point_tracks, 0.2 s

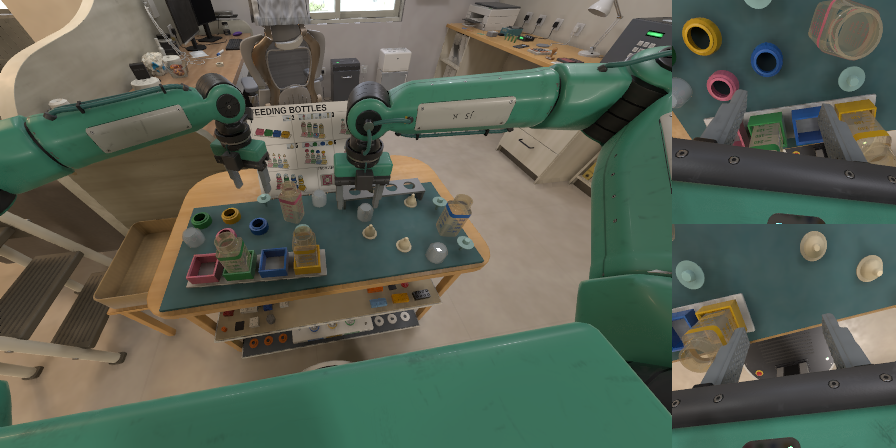R 51 -50 526, -1 64 77, 100 -4 4, 73. L -215 -100 579, 0 64 76, 97 19 -16, 71. Base. Camera 1278, 0 -64 -77
0: (361.9, 157.5, 0.433)
1: (337.1, 202.2, 0.524)
2: (376.3, 200.9, 0.528)
10: (236.1, 141.5, 0.487)
11: (268.0, 187.1, 0.572)
12: (236.0, 181.6, 0.586)
base: (0.000, 0.000, 0.000)

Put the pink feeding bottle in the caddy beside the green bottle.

0: (392.3, 155.0, 0.446)
1: (363.3, 199.0, 0.537)
2: (401.5, 198.0, 0.540)
10: (262.5, 136.7, 0.512)
11: (288.8, 181.7, 0.595)
12: (258.5, 175.3, 0.613)
